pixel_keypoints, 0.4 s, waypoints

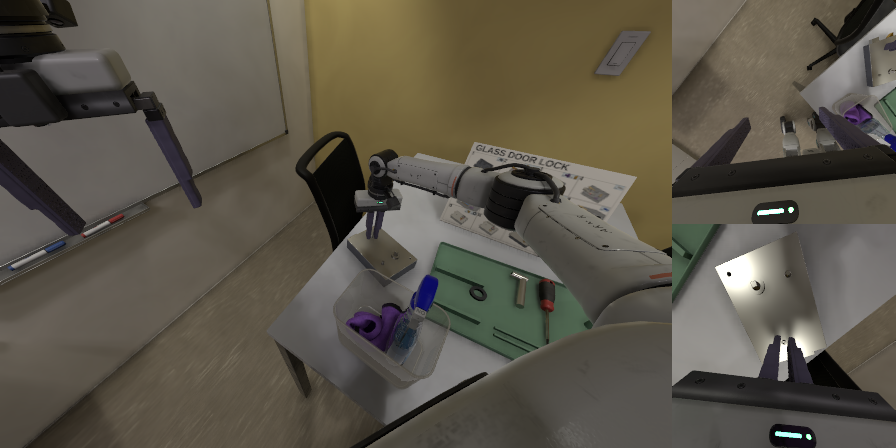R 120 34 752, -1 73 68, -100 6 -7, 13. L -266 -20 300, 0 73 68, 92 -27 29, 128. Base. Head -23 43. Camera 597, 0 -73 -68

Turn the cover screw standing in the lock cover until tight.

R539472501538513501532514500
